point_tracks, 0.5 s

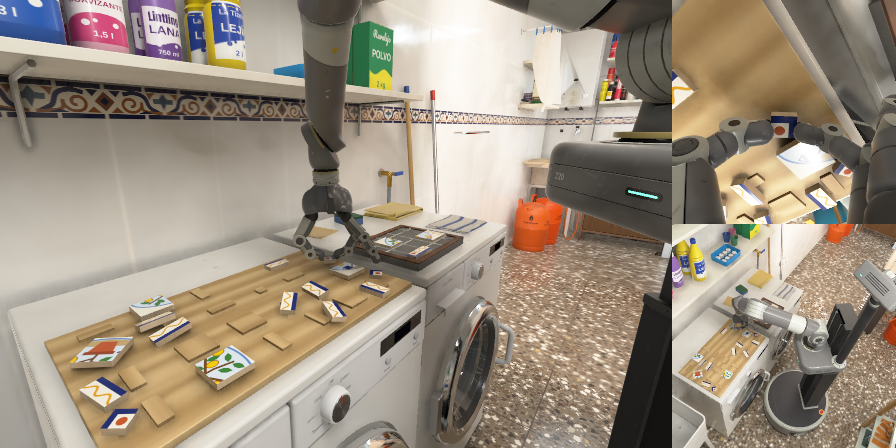R -16 79 802, 3 96 27, 99 -8 15, 19, tips 0 -22 158, 30 108 171, 0 20 160, -30 105 171. Base. Camera 324, -1 -96 -27
0: (326.3, 206.6, 0.769)
1: (320.1, 257.1, 0.799)
2: (336.6, 255.6, 0.805)
3: (0.000, -0.022, 0.158)
4: (0.030, 0.108, 0.171)
5: (0.000, 0.020, 0.160)
6: (-0.030, 0.105, 0.171)
base: (0.000, 0.000, 0.000)

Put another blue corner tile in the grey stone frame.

0: (326.5, 202.4, 0.767)
1: (323.6, 252.9, 0.798)
2: (333.8, 252.0, 0.801)
3: (0.000, -0.016, 0.155)
4: (0.030, 0.108, 0.170)
5: (0.000, 0.010, 0.156)
6: (-0.030, 0.095, 0.176)
